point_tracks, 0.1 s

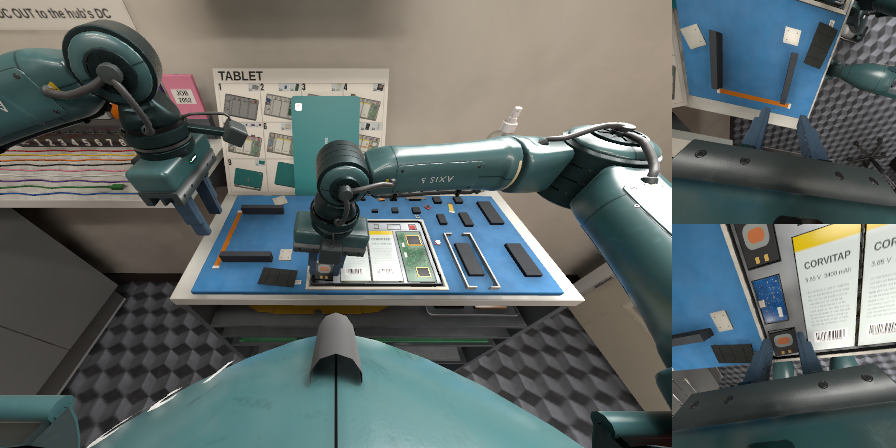R -21 82 420, -14 69 71, 99 9 10, 33. L -210 -11 368, 0 69 72, 0 72 -69, 39. Base. Head 0 46. Camera 389, 0 -70 -72
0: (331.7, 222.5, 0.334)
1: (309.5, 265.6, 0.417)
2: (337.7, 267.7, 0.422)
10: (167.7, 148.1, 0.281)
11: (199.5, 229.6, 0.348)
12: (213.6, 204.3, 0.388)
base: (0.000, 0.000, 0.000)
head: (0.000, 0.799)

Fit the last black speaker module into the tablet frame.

0: (331.7, 222.7, 0.334)
1: (305.5, 265.4, 0.416)
2: (341.6, 268.0, 0.423)
